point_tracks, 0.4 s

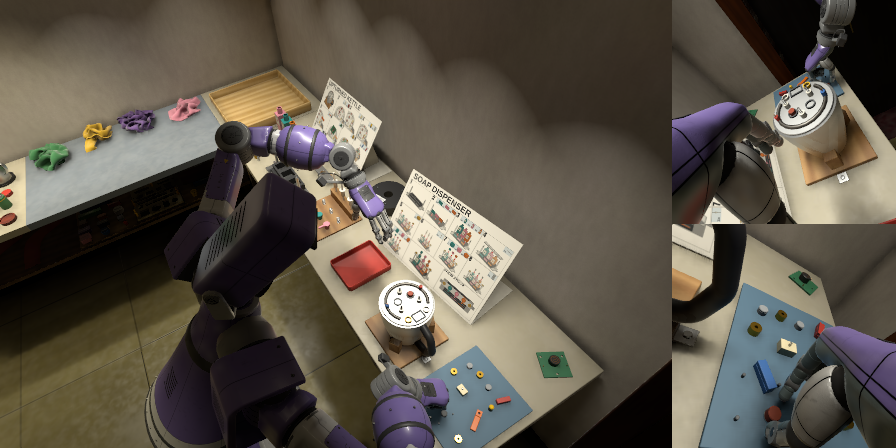R 243 461 1074, 11 67 74, 98 -19 3, 12, tips 15 28 124, 15 66 125, 6 43 74, -10 41 66. L 92 12 1179, 11 66 74, -62 -53 57, 96, tips 15 12 123, 21 -106 124, 4 -106 125, -13 -107 122. Base. Camera 1151, -11 -67 -74
0: (431.0, 381.8, 0.985)
1: (422.0, 400.6, 1.073)
2: (434.0, 398.2, 1.074)
3: (0.015, 0.028, 0.124)
4: (0.015, 0.066, 0.125)
5: (0.006, 0.043, 0.074)
6: (-0.010, 0.041, 0.066)
10: (364.9, 197.4, 1.090)
11: (354.0, 216.5, 1.212)
12: (381.1, 238.3, 1.146)
13: (0.015, 0.012, 0.123)
14: (0.021, -0.106, 0.124)
15: (0.004, -0.106, 0.125)
16: (-0.013, -0.107, 0.122)
base: (0.000, 0.000, 0.000)

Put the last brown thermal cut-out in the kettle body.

0: (431.4, 383.4, 0.993)
1: (422.4, 401.8, 1.081)
2: (434.3, 399.5, 1.082)
4: (0.015, 0.065, 0.125)
10: (364.8, 197.3, 1.090)
11: (354.0, 216.4, 1.212)
12: (381.0, 238.2, 1.146)
